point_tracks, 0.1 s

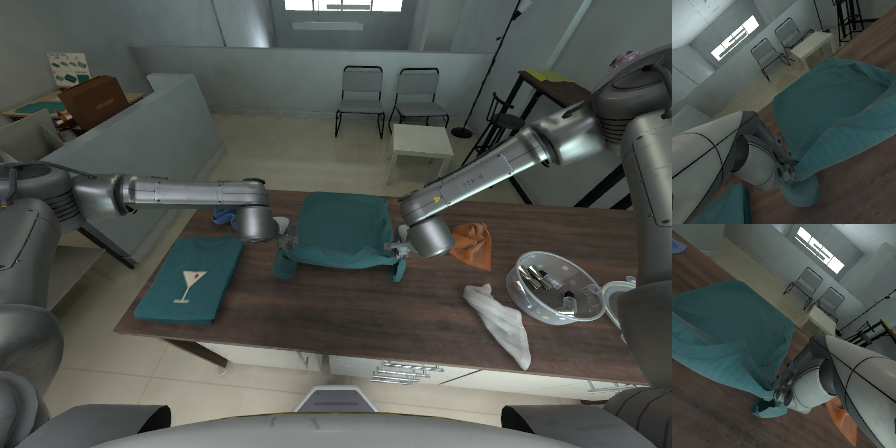R 193 94 699, -1 70 71, 8 -71 70, 0, tips 18 45 134, 27 55 136, 6 54 137, -11 51 132. L -156 72 718, -1 70 71, -8 71 -70, 0, tips 17 -41 135, 25 -53 135, 7 -53 136, -11 -51 132. Base. Head 0 49. Camera 1633, 0 -66 -75
0: (405.9, 226.7, 0.613)
1: (397.4, 255.8, 0.692)
2: (396.7, 250.7, 0.706)
3: (0.018, 0.045, 0.134)
4: (0.027, 0.055, 0.136)
5: (0.006, 0.054, 0.137)
6: (-0.011, 0.051, 0.132)
10: (280.1, 218.8, 0.633)
11: (285.6, 248.0, 0.712)
12: (287.1, 243.1, 0.725)
13: (0.017, -0.041, 0.135)
14: (0.025, -0.053, 0.135)
15: (0.007, -0.053, 0.136)
16: (-0.011, -0.051, 0.132)
base: (0.000, 0.000, 0.000)
head: (0.001, 0.849)

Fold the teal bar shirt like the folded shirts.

0: (402.8, 232.6, 0.616)
1: (394.6, 261.3, 0.694)
2: (393.9, 256.1, 0.708)
3: (0.023, 0.084, 0.111)
4: (0.018, 0.030, 0.123)
5: (0.005, 0.039, 0.128)
6: (-0.011, 0.052, 0.132)
10: (282.1, 225.0, 0.635)
11: (287.2, 253.9, 0.712)
12: (288.7, 249.0, 0.726)
13: (0.023, -0.084, 0.111)
14: (0.018, -0.029, 0.123)
15: (0.005, -0.038, 0.128)
16: (-0.011, -0.052, 0.132)
head: (0.002, 0.849)
